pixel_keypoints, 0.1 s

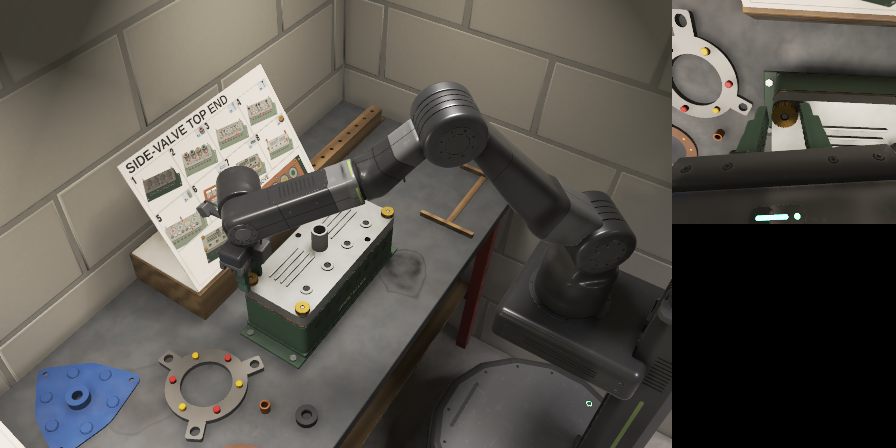R -166 104 1288, -1 70 71, 44 -64 63, 35. Base. Camera 1149, 0 -70 -71

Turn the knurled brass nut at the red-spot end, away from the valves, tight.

R409515500412583509416573492
